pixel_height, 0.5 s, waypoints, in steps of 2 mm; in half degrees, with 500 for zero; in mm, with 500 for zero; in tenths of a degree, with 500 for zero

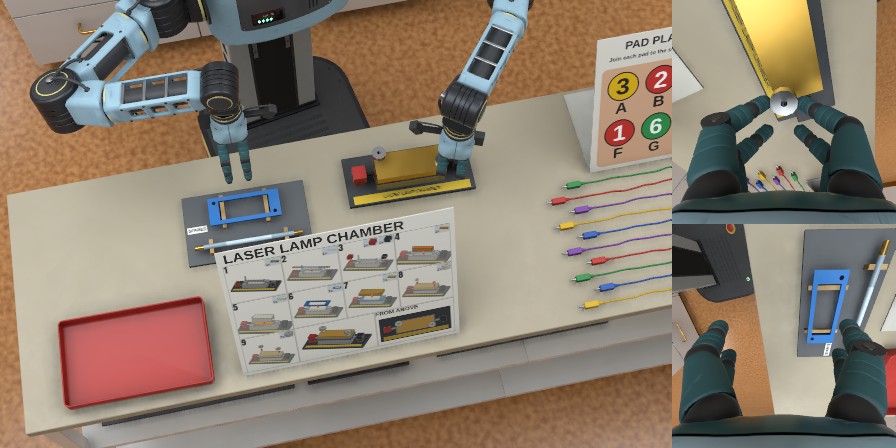R -217 1690 872, 0 100 -1, 16 -1 -99, 112, tips 19 -66 131, 19 66 131, -19 66 131, -19 -66 131. L 208 1734 859, 0 100 0, 19 0 98, 25, tips 18 20 131, 19 -21 131, -19 -20 131, -19 20 131. Base. Camera 2625, -1 92 39, 100 1 0

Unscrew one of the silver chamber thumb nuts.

R233144468t500500500i500500500m500500500r500500500 L450155446500437500481t500484494i500525490m500523490r500477490 B500500500
